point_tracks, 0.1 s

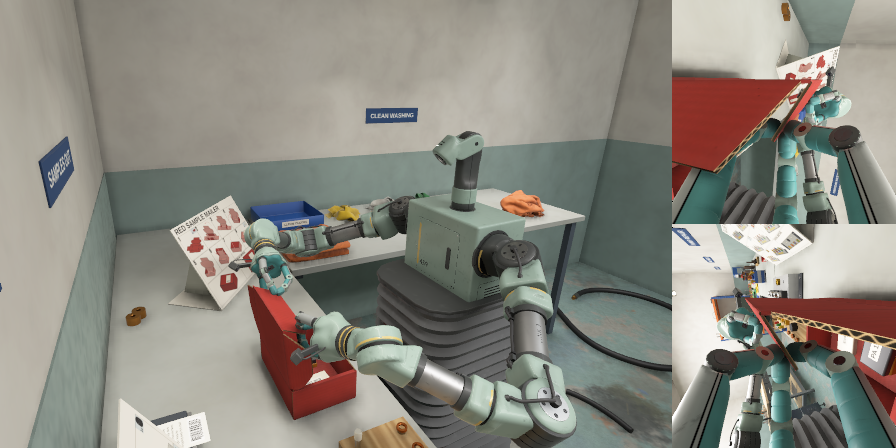R -149 171 1008, 29 60 -75, 38 64 66, 1, tips 0 -9 143, 8 5 146, -6 0 142. L -70 223 867, -61 5 79, -55 -74 -38, 1, tips 0 8 144, 9 -6 146, -6 0 143. Base. Camera 701, 2 -94 -33
0: (266.6, 260.0, 1.098)
1: (272.8, 289.9, 1.001)
2: (276.8, 294.3, 1.015)
3: (0.000, -0.009, 0.143)
4: (0.008, 0.005, 0.146)
5: (-0.006, 0.000, 0.142)
10: (336.4, 337.5, 0.771)
11: (299.2, 324.3, 0.863)
12: (304.9, 330.6, 0.871)
13: (0.000, 0.008, 0.144)
14: (0.009, -0.006, 0.146)
15: (-0.006, 0.000, 0.143)
base: (0.000, 0.000, 0.000)

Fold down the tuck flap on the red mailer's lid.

0: (263.5, 262.1, 1.099)
1: (272.5, 287.9, 0.999)
2: (279.2, 292.8, 1.016)
3: (0.000, 0.005, 0.135)
4: (-0.014, -0.008, 0.128)
5: (0.012, -0.006, 0.129)
10: (333.7, 341.3, 0.766)
11: (298.8, 320.1, 0.860)
12: (308.0, 327.2, 0.873)
13: (0.000, -0.006, 0.135)
14: (-0.014, 0.008, 0.128)
15: (0.014, 0.008, 0.128)
